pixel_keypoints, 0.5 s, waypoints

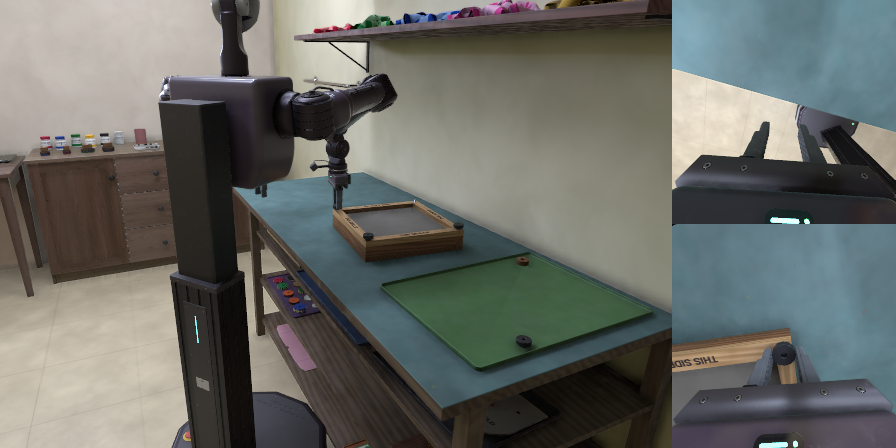R 6 -72 1736, 0 94 33, -24 -32 91, 32. L -285 -119 1787, 0 94 34, 58 27 -77, 40. Base. Camera 608, 0 -94 -34

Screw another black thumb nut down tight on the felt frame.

R501422500500470508501468492 L423405500 B500500500
